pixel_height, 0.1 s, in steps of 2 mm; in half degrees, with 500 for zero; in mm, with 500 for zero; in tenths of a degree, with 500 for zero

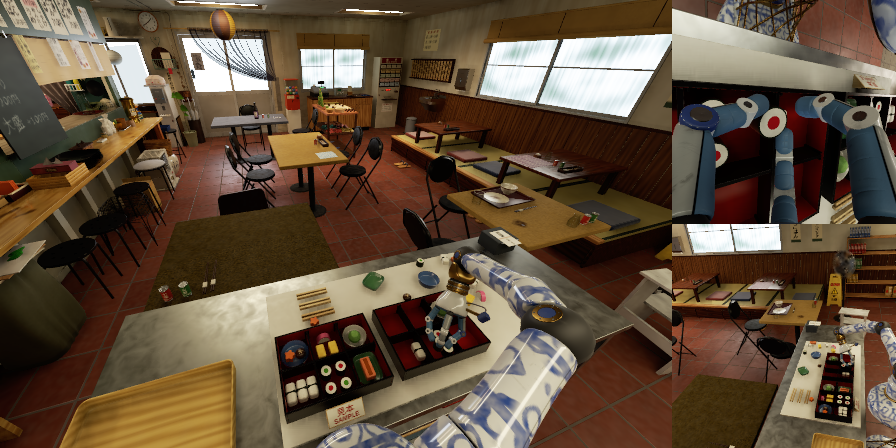R 301 689 430, -33 77 -55, -94 -32 12, 30, tips 0 -24 146, 18 10 145, -21 12 146. Base. Camera 1598, 0 55 84, 100 0 0

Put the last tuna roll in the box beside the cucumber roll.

R439341451499500499485t500502499i500501500m502497499 B500500500
